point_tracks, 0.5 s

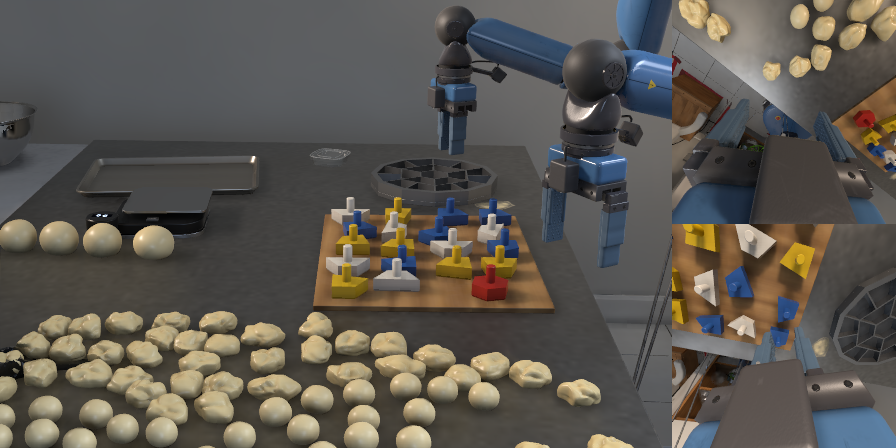R 218 -148 1875, 0 95 32, -38 -30 88, 30. L 312 25 1268, 0 94 33, -47 -29 83, 94. Base. Camera 644, 0 -94 -33
0: (452.4, 81.7, 1.836)
1: (456.8, 147.7, 1.853)
2: (444.0, 141.6, 1.897)
10: (586.3, 152.1, 1.229)
11: (549.5, 229.6, 1.316)
12: (610.0, 256.9, 1.221)
base: (0.000, 0.000, 0.000)

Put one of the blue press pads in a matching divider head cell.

0: (451.8, 91.3, 1.842)
1: (456.1, 156.9, 1.858)
2: (443.4, 150.6, 1.903)
10: (584.8, 166.3, 1.235)
11: (548.3, 242.5, 1.321)
12: (608.4, 270.6, 1.227)
